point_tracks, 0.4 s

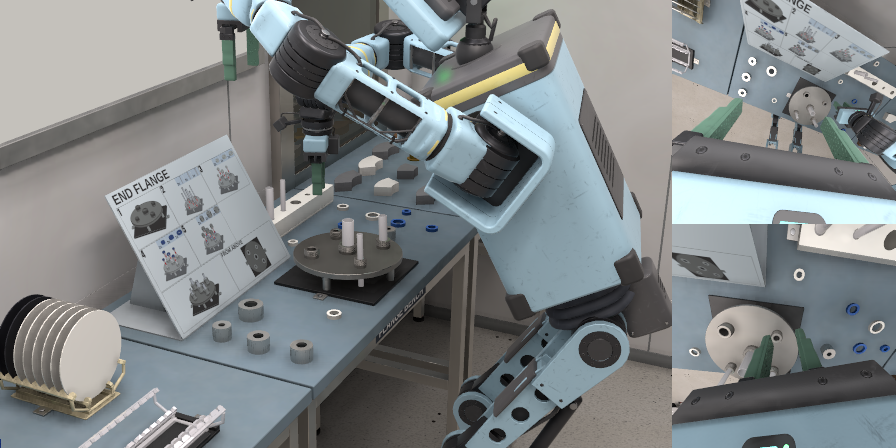R -37 -82 2204, 1 93 36, 11 -36 93, 32. L -171 -288 1860, 0 93 38, 26 -36 90, 110. Base. Camera 908, -1 -93 -37
0: (316.7, 131.7, 2.160)
1: (316.2, 189.3, 2.179)
2: (319.2, 181.3, 2.228)
10: (238.6, -1.4, 1.815)
11: (252.9, 57.3, 1.918)
12: (228.5, 73.3, 1.802)
base: (0.000, 0.000, 0.000)

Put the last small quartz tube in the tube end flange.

0: (295.2, 123.0, 2.244)
1: (294.5, 178.5, 2.264)
2: (297.9, 171.1, 2.312)
10: (238.5, -1.4, 1.815)
11: (252.8, 57.3, 1.918)
12: (228.5, 73.3, 1.802)
